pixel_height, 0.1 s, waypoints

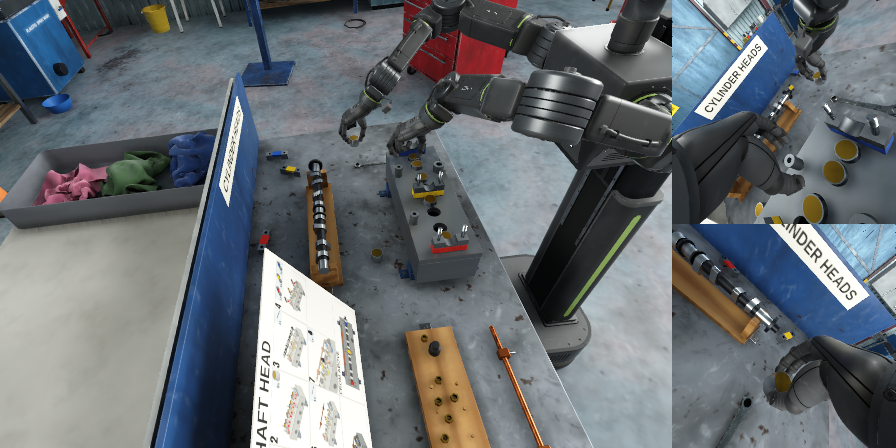R -2 658 969, 0 100 0, -100 0 -7, 23, tips 13 21 104, 20 56 105, 5 57 105, -8 34 48, -18 35 43. L 133 587 784, 1 100 0, 96 -1 -27, 43, tips 13 -11 105, 20 -67 106, 5 -67 106, -8 -34 54, -18 -32 48. Base. Camera 773, -6 73 68, 100 9 0

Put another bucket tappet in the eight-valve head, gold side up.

R377133190499497500486t501519495i499493498m500490496r500500500l500500500 L394177174500571500499t500500500i500500500m500500500r500500501l500500500 B500500500
